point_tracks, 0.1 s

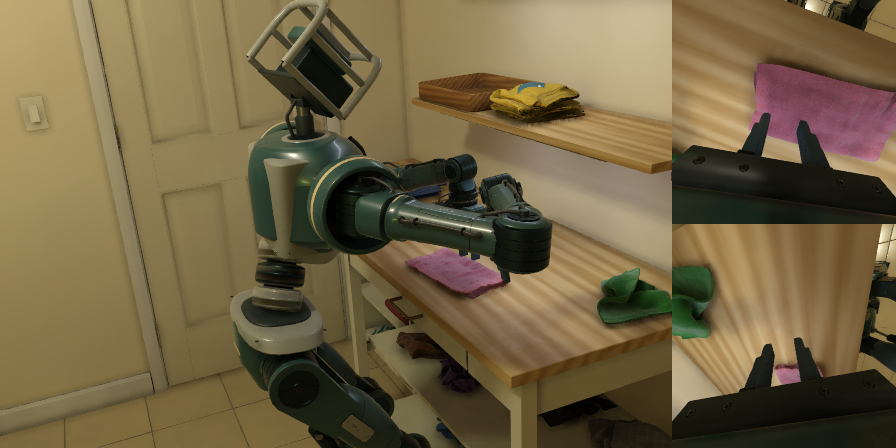R 376 102 1482, 27 80 54, -88 44 -21, 29. L 323 70 1692, 14 96 24, -42 -16 89, 38. Base. Camera 1524, -9 -94 -33
0: (504.1, 225.8, 1.418)
1: (521.6, 265.8, 1.488)
2: (502.6, 276.1, 1.477)
10: (463.3, 203.8, 1.664)
11: (461.2, 249.4, 1.718)
12: (475.4, 254.1, 1.666)
base: (0.000, 0.000, 0.000)

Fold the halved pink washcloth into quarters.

10: (469.1, 209.2, 1.647)
11: (464.7, 253.7, 1.708)
12: (480.1, 260.2, 1.655)
